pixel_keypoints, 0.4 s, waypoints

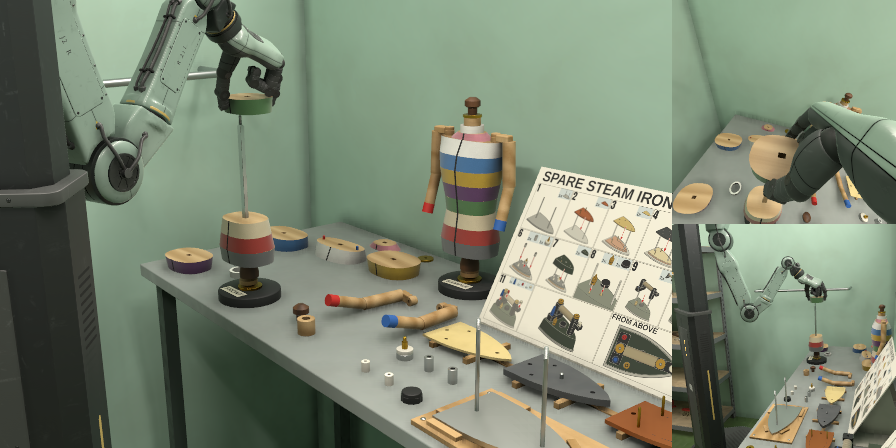R -162 -231 1603, -16 79 59, 89 -15 43, 49, tips 20 9 149, 19 101 150, 8 54 76, -13 51 67. Base. Camera 598, -2 -96 -27

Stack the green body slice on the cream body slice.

R411228500391318502417315498t501521499i503480498m500499501r500500500 B500500500
